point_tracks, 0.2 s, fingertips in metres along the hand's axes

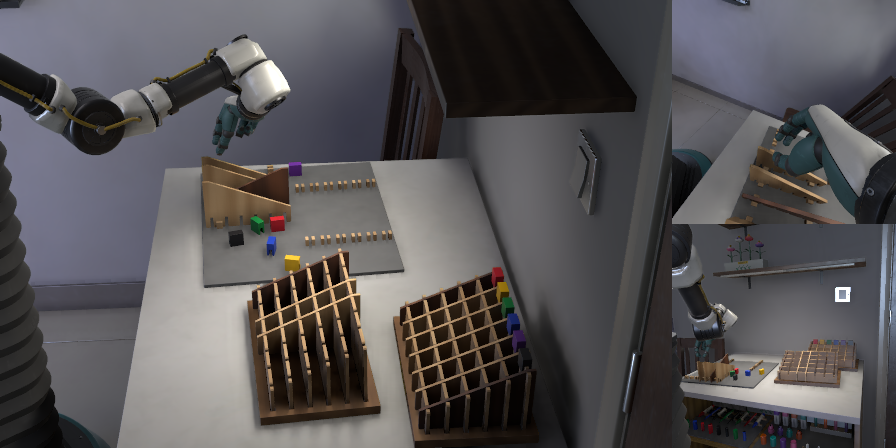R -224 -155 2024, -39 77 50, -7 -57 82, 16, tips 15 31 124, 24 62 125, 7 62 125, -10 40 66, -21 39 59. Base. Camera 1067, -1 -85 -53
0: (241.5, 91.5, 1.964)
1: (219.8, 147.8, 2.009)
2: (220.1, 138.4, 2.039)
3 thumb: (0.015, 0.031, 0.124)
4 index: (0.024, 0.062, 0.125)
5 middle: (0.007, 0.062, 0.125)
6 ring: (-0.010, 0.040, 0.066)
7 little: (-0.021, 0.039, 0.059)
base: (0.000, 0.000, 0.000)

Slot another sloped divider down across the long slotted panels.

0: (241.3, 103.5, 1.975)
1: (220.1, 159.4, 2.020)
2: (220.4, 149.9, 2.050)
